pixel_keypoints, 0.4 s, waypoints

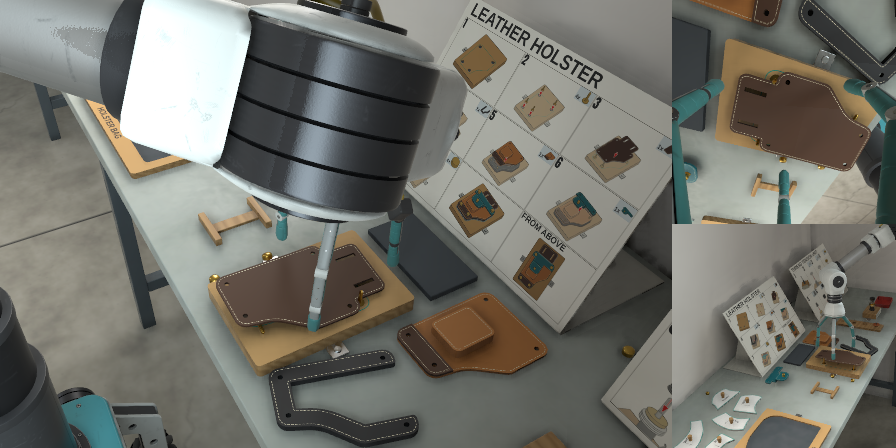R -8 59 929, -10 70 71, -95 15 -28, 160, tips 0 -86 200, 75 43 200, -75 43 199. Base. Camera 704, 0 -76 -64

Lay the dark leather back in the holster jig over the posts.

R499492521551571519425605520t500500500i500500500m500500500
